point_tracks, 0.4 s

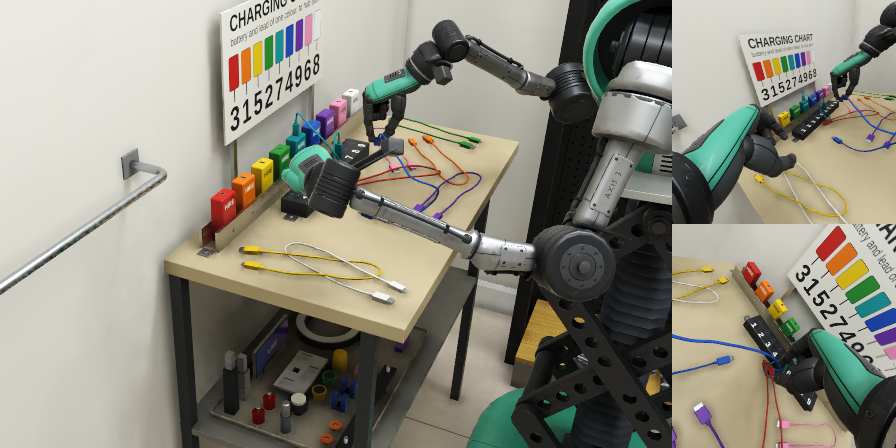R 82 -169 1526, -10 83 55, -99 -9 -5, 1, tips 15 36 125, 17 59 127, 7 45 63, -10 43 56, -22 42 51. L -11 -55 1263, 17 40 90, 52 74 -42, 14, tips 15 -26 125, 15 -67 125, 6 -44 75, -10 -40 66, -22 -39 59. Base. Camera 744, 4 -87 -50
0: (386.5, 76.1, 1.460)
1: (383.1, 135.1, 1.526)
2: (372.3, 134.0, 1.525)
3: (0.015, 0.036, 0.125)
4: (0.017, 0.059, 0.127)
5: (0.007, 0.045, 0.063)
6: (-0.010, 0.043, 0.056)
7: (-0.022, 0.042, 0.051)
10: (313.6, 152.0, 1.154)
11: (333.6, 196.0, 1.256)
12: (322.6, 180.4, 1.270)
13: (0.015, -0.026, 0.125)
14: (0.015, -0.067, 0.125)
15: (0.006, -0.044, 0.075)
16: (-0.010, -0.040, 0.066)
17: (-0.022, -0.039, 0.059)
base: (0.000, 0.000, 0.000)

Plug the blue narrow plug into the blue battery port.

0: (369.9, 51.7, 1.529)
1: (364.6, 114.0, 1.566)
2: (354.6, 112.1, 1.568)
3: (0.018, 0.051, 0.120)
4: (0.019, 0.043, 0.122)
6: (-0.010, 0.044, 0.056)
7: (-0.021, 0.042, 0.051)
10: (313.7, 152.0, 1.154)
11: (333.7, 196.1, 1.256)
12: (322.6, 180.3, 1.270)
13: (0.015, -0.026, 0.124)
15: (0.006, -0.043, 0.074)
17: (-0.021, -0.039, 0.059)
